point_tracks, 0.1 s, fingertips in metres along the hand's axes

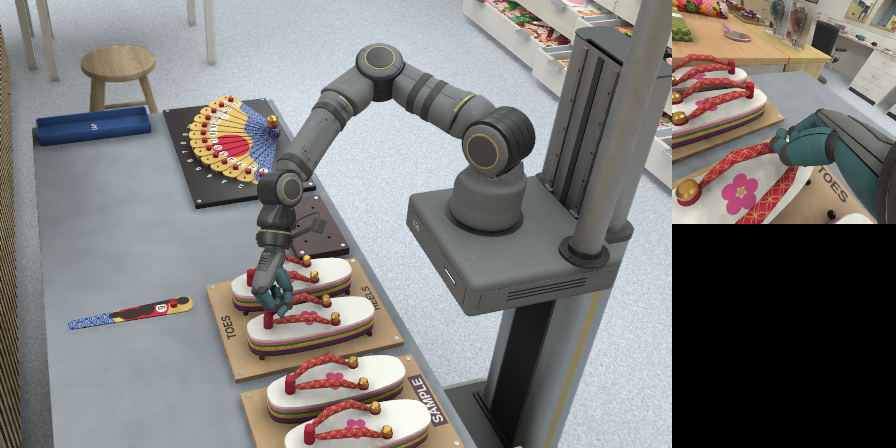R -90 156 1323, 35 87 34, -64 49 -59, 0, tips 29 54 85, 17 35 54, 4 33 52. Base. Camera 984, 5 -80 -60
0: (256.0, 253.8, 1.282)
1: (286.9, 310.4, 1.329)
2: (279.0, 316.8, 1.317)
3 thumb: (0.029, 0.054, 0.085)
4 index: (0.017, 0.035, 0.054)
5 middle: (0.004, 0.033, 0.052)
base: (0.000, 0.000, 0.000)

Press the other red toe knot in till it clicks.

0: (255.9, 259.3, 1.289)
1: (288.2, 314.6, 1.335)
2: (280.4, 321.2, 1.324)
3 thumb: (0.028, 0.055, 0.085)
5 middle: (0.005, 0.035, 0.055)
